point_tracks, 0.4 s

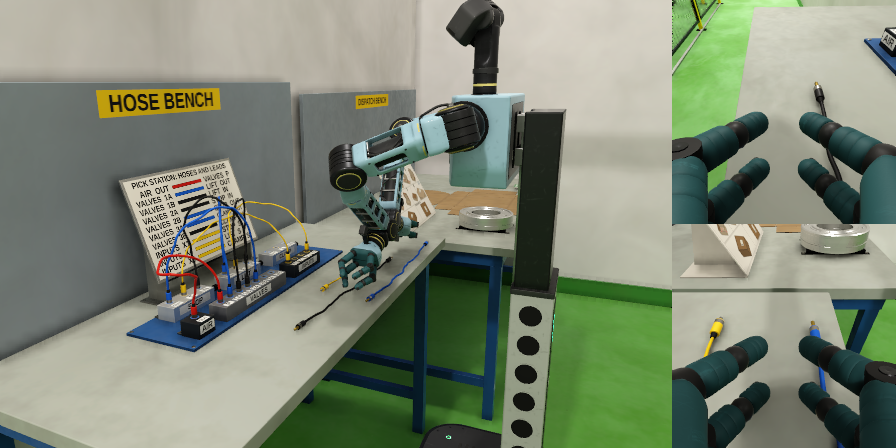R 246 22 1847, 38 17 91, 91 9 -40, 20, tips 19 -18 131, 19 18 131, -19 18 131, -19 -18 131. L 39 146 1385, -45 59 -67, -87 -11 49, 20, tips 19 18 131, 19 -18 131, -19 -18 131, -19 18 131. Base. Camera 574, -2 -97 -25
0: (395.5, 223.7, 1.738)
1: (399.6, 228.8, 1.855)
2: (410.4, 229.9, 1.839)
3: (0.019, -0.018, 0.131)
4: (0.019, 0.018, 0.131)
5: (-0.019, 0.018, 0.131)
6: (-0.019, -0.018, 0.131)
10: (368.5, 249.9, 1.466)
11: (343.4, 277.0, 1.395)
12: (356.6, 279.4, 1.376)
13: (0.019, 0.018, 0.131)
14: (0.019, -0.018, 0.131)
15: (-0.019, -0.018, 0.131)
16: (-0.019, 0.018, 0.131)
base: (0.000, 0.000, 0.000)

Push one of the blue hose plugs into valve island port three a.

0: (395.4, 223.8, 1.739)
1: (399.5, 228.8, 1.856)
2: (410.4, 229.9, 1.840)
6: (-0.019, -0.019, 0.131)
10: (368.4, 249.9, 1.466)
11: (343.3, 277.0, 1.395)
12: (356.6, 279.3, 1.376)
14: (0.019, -0.018, 0.132)
16: (-0.019, 0.019, 0.131)
base: (-0.027, -0.072, 0.002)
